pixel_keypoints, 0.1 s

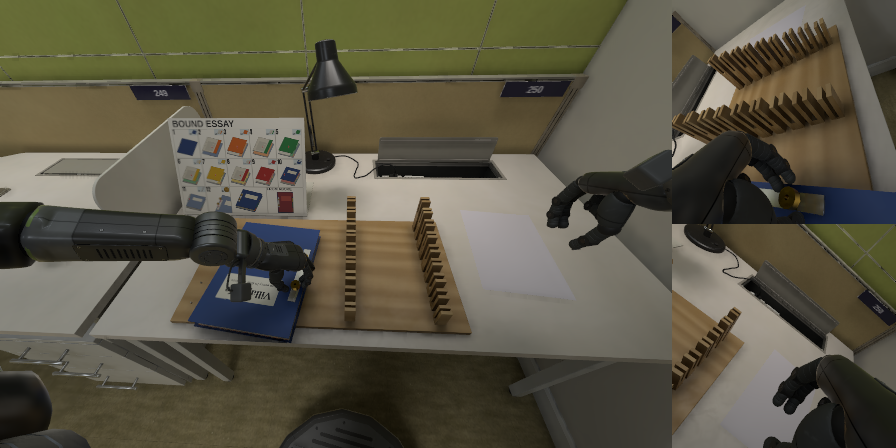R 372 12 390, 2 70 72, 5 -72 70, 30, tips 15 25 124, 24 69 125, 7 69 126, -10 40 66, -21 39 59. L -96 139 563, 2 70 71, -91 31 -28, 27, tips 15 -26 124, 23 -68 126, 6 -67 125, -10 -40 66, -22 -39 59. Base. Head 13 40. Camera 561, -2 -70 -72

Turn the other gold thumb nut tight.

R793412499741529495720491504t500500500i500500500m500499500r500500500l500500500 L449539501449597494466579507t500500500i500500500m500500500r500500500l501500500 B500500500 E500500
